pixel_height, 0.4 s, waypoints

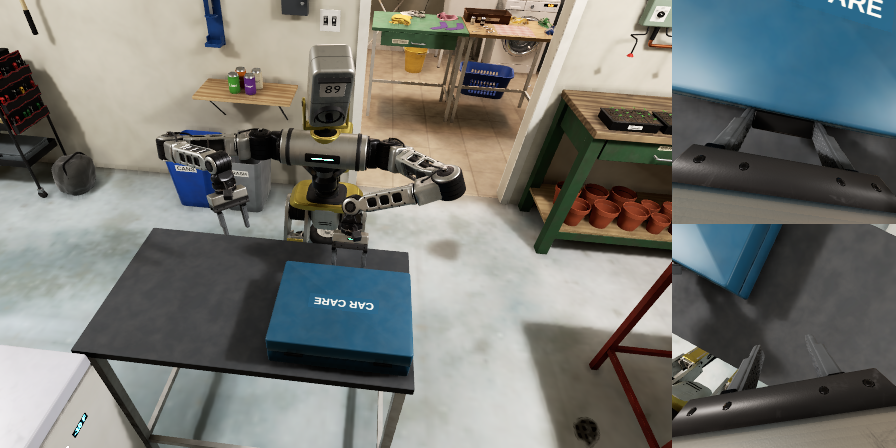R -279 847 962, 19 94 -28, -83 0 -56, 58. L 72 960 902, -5 89 -45, -99 0 11, 80. Base. Camera 1040, 2 65 76, 100 -4 0

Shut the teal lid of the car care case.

R235226193 L347270070501501500494
